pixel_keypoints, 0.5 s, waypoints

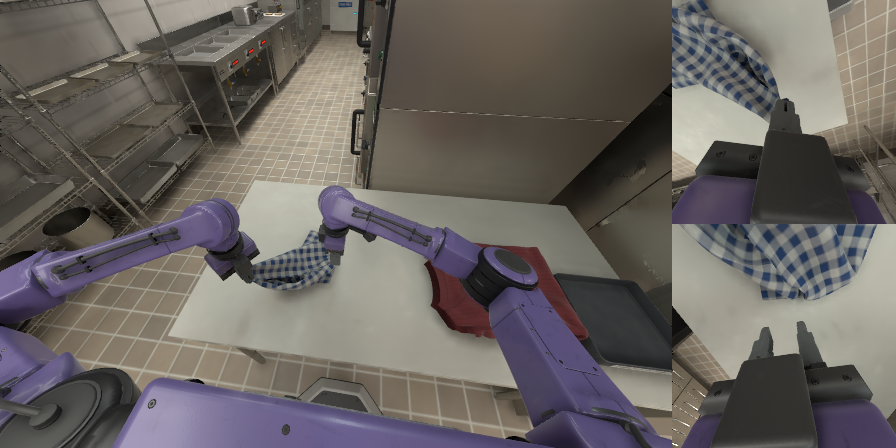R 2 91 660, 0 65 76, 14 -76 64, 36. L -226 131 568, 0 64 77, -67 57 -47, 2. Base. Head 8 50. Camera 691, 0 -64 -77

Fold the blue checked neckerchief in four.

R491506509489556509493532509 L393537497408578502413572496 B500500500 E501501
